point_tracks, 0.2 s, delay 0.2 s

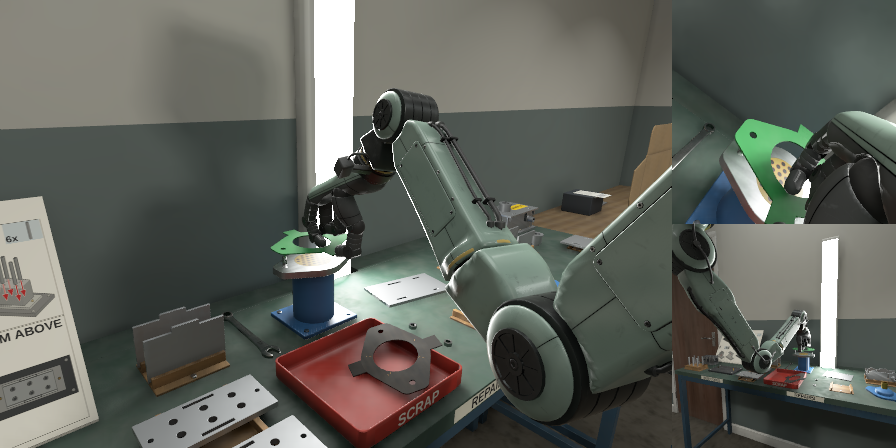R -7 49 730, -3 95 32, -64 -26 73, 16, tips 23 31 129, 23 80 131, 8 52 83, -13 50 74. Base. Camera 396, 0 -96 -28
0: (332.7, 182.1, 0.692)
1: (337.9, 255.2, 0.717)
2: (324.4, 248.6, 0.743)
3: (0.023, 0.031, 0.129)
4: (0.023, 0.080, 0.131)
5: (0.008, 0.052, 0.083)
6: (-0.013, 0.050, 0.074)
base: (0.000, 0.000, 0.000)

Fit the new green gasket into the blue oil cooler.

0: (331.9, 184.9, 0.696)
1: (335.8, 256.5, 0.723)
2: (327.8, 252.9, 0.739)
3: (0.023, 0.033, 0.127)
4: (0.024, 0.076, 0.129)
